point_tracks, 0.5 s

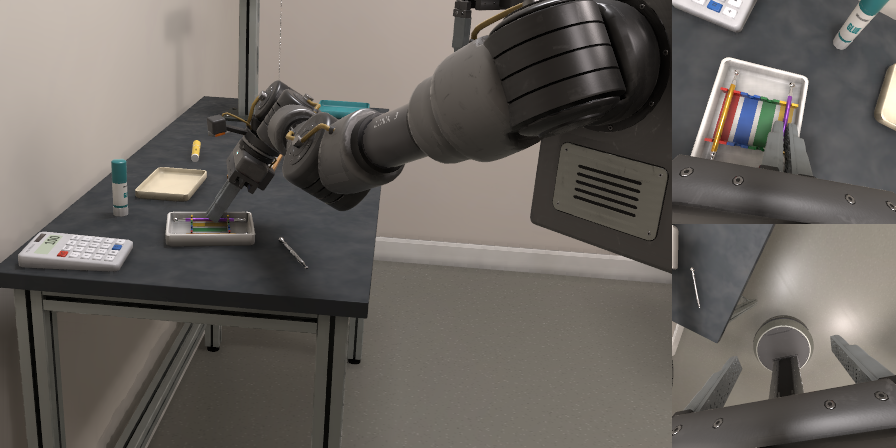R 228 -252 1241, -5 94 34, 76 -18 62, 110. L -202 -19 1369, -57 80 21, -16 -35 92, 4. Camera 1288, 5 -94 -34
0: (495.1, -25.8, 1.200)
1: (456.8, 59.3, 1.201)
2: (512.6, 54.3, 1.282)
10: (253.5, 153.0, 1.345)
11: (214.0, 208.9, 1.381)
12: (214.3, 213.9, 1.358)

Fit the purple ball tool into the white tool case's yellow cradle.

0: (494.7, -25.7, 1.200)
1: (456.6, 59.4, 1.201)
2: (512.3, 54.3, 1.282)
10: (253.7, 144.0, 1.340)
11: (214.0, 199.0, 1.383)
12: (214.4, 206.8, 1.346)
